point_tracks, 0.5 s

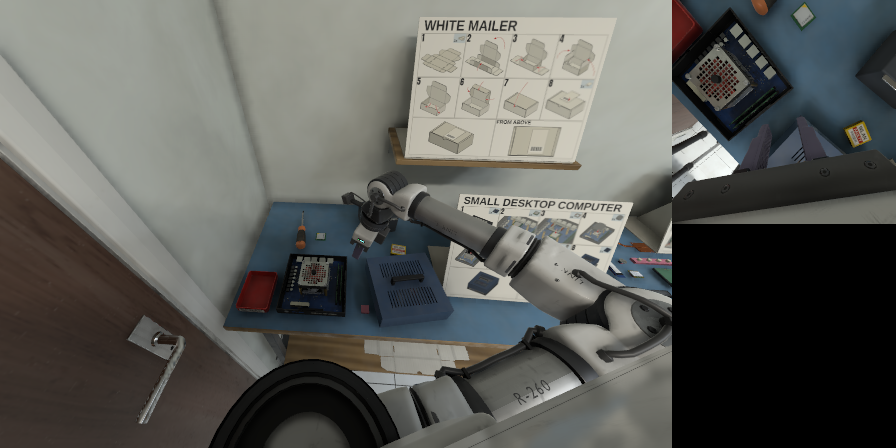R 68 70 628, -17 62 76, 50 -62 61, 37. Base. Head -16 45. Camera 622, 0 -71 -71
0: (371.7, 220.8, 0.536)
1: (354.6, 254.9, 0.611)
2: (363.3, 241.1, 0.645)
base: (0.000, 0.000, 0.000)
head: (-0.287, 0.785)

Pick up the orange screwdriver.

0: (324.7, 213.7, 0.558)
1: (309.7, 235.5, 0.656)
2: (328.9, 228.3, 0.676)
head: (-0.285, 0.785)
